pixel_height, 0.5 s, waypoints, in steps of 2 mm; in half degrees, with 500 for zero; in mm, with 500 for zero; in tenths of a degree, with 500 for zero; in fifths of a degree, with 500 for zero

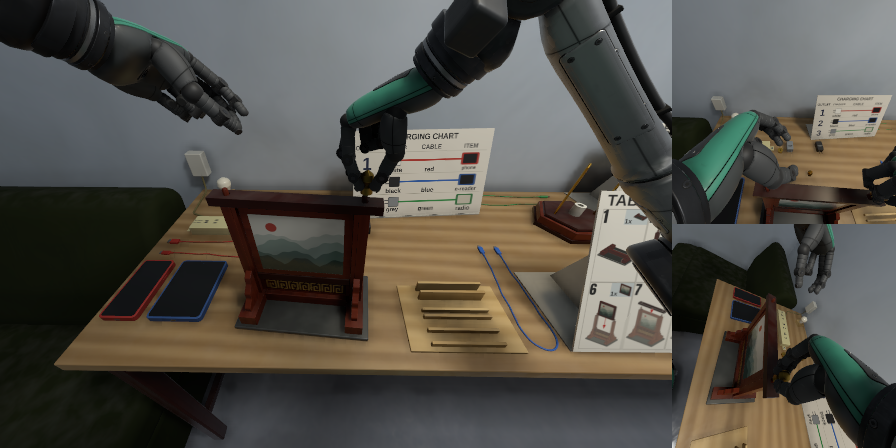R 43 160 291, 0 100 3, -86 -2 50, 7, tips 15 35 124, 24 54 125, 6 60 125, -10 43 56, -22 42 51. L -140 93 344, 62 76 16, 25 0 -97, 38, tips 15 -20 125, 24 -73 126, 6 -73 125, -10 -40 66, -21 -39 60. Base. Head 0 30. Camera 1276, 0 63 78, 100 0 0

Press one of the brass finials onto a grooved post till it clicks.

R365180557504500502493t500507498i499497499m499494498r500500500l500500500 L233116592500500500501t500500500i500500500m500500501r500500499l500500500 B500500500
